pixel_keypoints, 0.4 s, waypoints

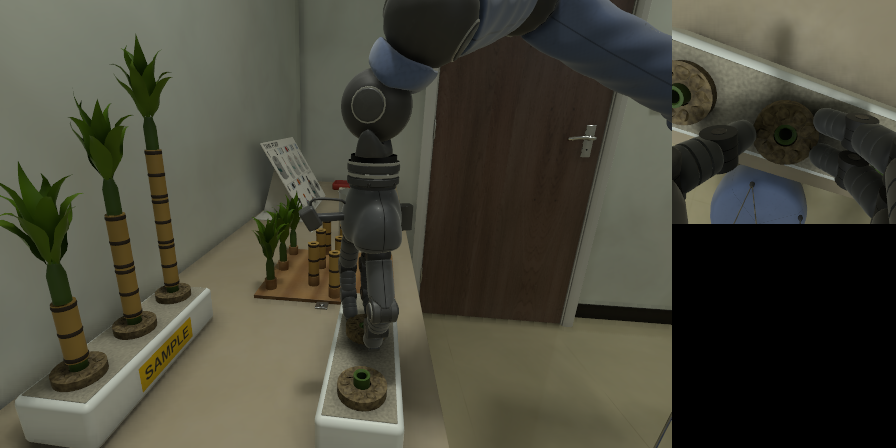R 40 124 450, -1 96 29, -16 -29 94, 44, tips 0 -34 176, 15 32 178, -15 32 178. Base. Camera 344, 1 -96 -29

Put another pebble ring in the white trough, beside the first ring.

R532524507534667523525635492t500506499i500495499m500495500 B500500500
